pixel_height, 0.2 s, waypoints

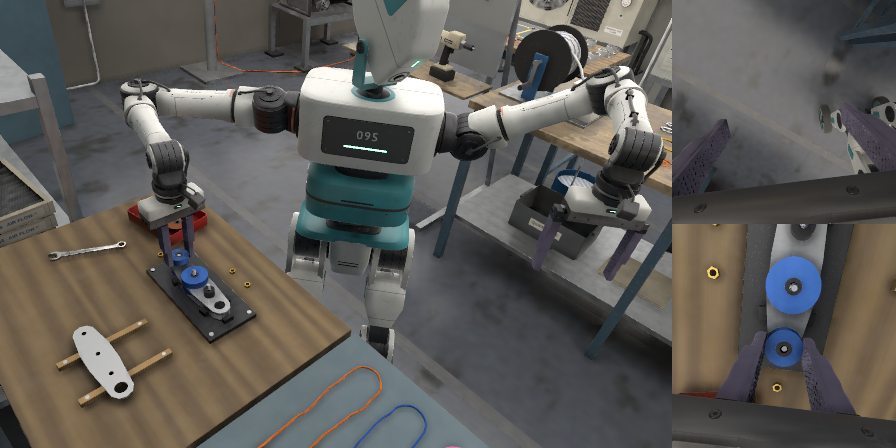R -287 781 851, 0 100 0, -72 0 -70, 41. L 518 604 703, 0 100 0, -99 0 11, 128. Base. Camera 845, 6 61 79, 100 -9 0

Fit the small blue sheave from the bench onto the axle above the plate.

R178258054500500500461 L572266242 B500500500
